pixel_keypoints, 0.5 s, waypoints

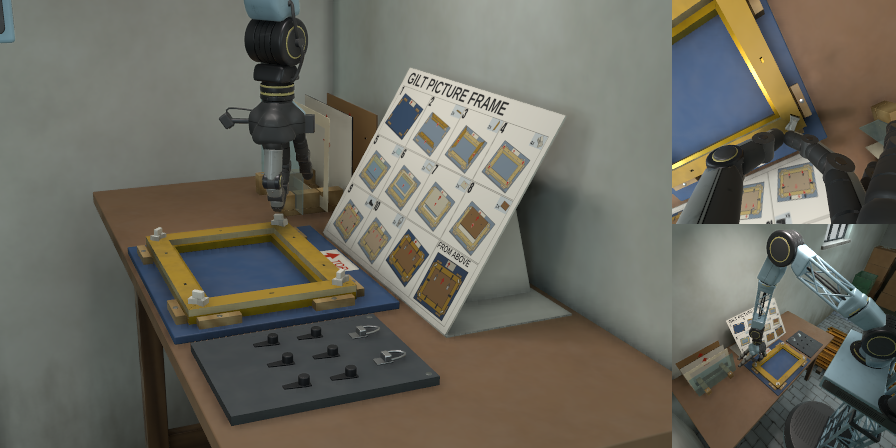R -102 -49 1606, -1 94 33, 15 -32 93, 0, tips 0 -11 175, 30 126 156, 0 9 176, -30 123 159. Base. Camera 538, 0 -95 -31

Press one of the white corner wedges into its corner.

R442355500446456501440452497t500501500i500500500m500496499r500503497 B500500500
